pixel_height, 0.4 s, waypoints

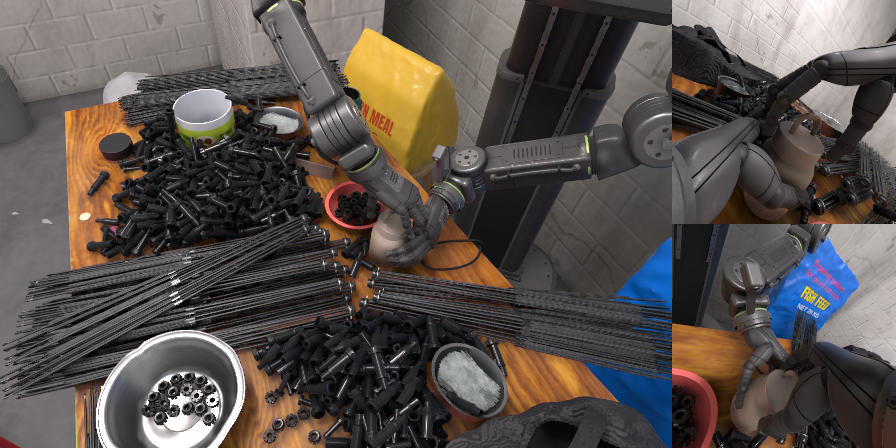R 101 606 523, -2 100 0, 96 2 -29, 63, tips 13 1 104, 18 77 106, 3 77 105, -10 77 102, -22 75 92. L 95 652 519, -93 34 -12, -13 0 99, 59, tips 14 -5 104, 18 -76 105, 3 -77 106, -11 -77 102, -22 -75 92. Camera 703, 1 76 64, 100 -1 0

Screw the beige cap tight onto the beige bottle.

R392218097501409498501t500499500i500500500m500501500r500501500l499503499 L387237050500500500485t500453485i500526497m500516498r502508500l500501500
